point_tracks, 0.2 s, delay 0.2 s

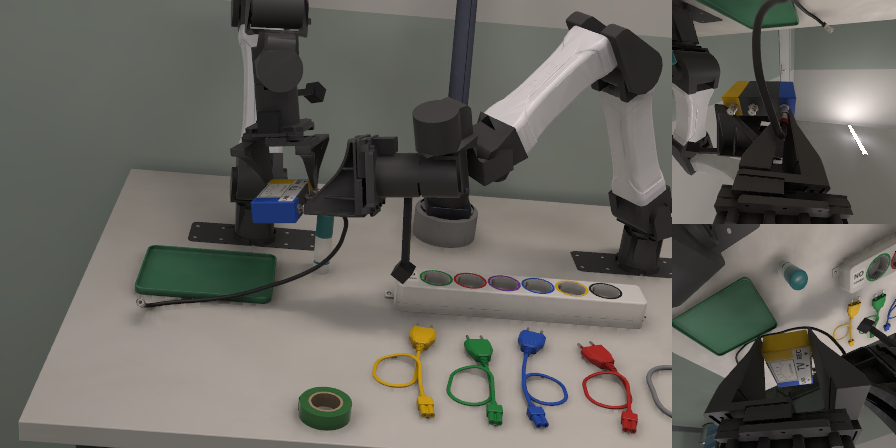R -60 -57 1556, 7 97 23, 97 -1 -25, 59. L -29 -20 1470, -97 -1 25, -25 18 -95, 10. Camera 762, 8 -90 -42
0: (285.2, 95.8, 1.528)
1: (264.6, 182.3, 1.566)
2: (319.6, 181.3, 1.547)
10: (402.8, 208.2, 1.440)
11: (309.8, 209.8, 1.455)
12: (315.8, 206.0, 1.484)

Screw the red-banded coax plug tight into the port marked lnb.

0: (285.0, 96.1, 1.528)
1: (267.3, 182.6, 1.564)
2: (315.3, 182.0, 1.547)
10: (401.8, 209.2, 1.438)
11: (309.8, 208.6, 1.459)
12: (314.0, 209.0, 1.478)
